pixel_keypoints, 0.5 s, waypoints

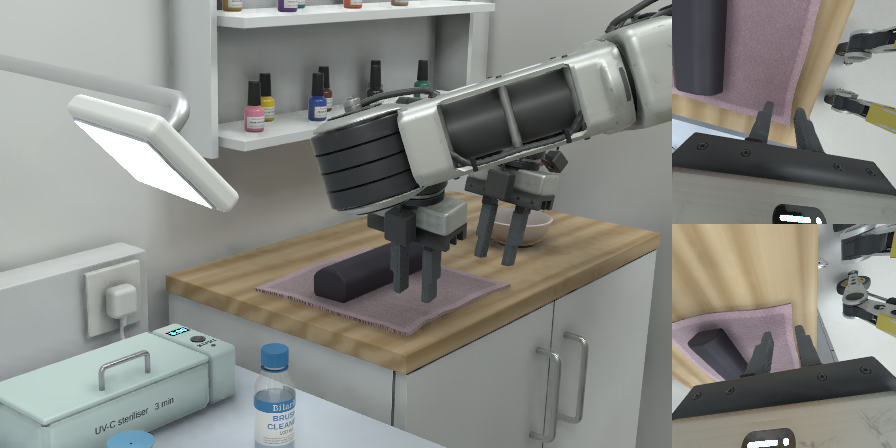R 217 39 1377, -19 96 18, 79 26 -56, 31. L 96 76 1235, 1 90 44, 79 26 -56, 30. Base. Camera 1274, 2 -96 -27

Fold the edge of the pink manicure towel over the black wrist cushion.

R673452501637570502670587501 L574503501590643501557624501 B500500500
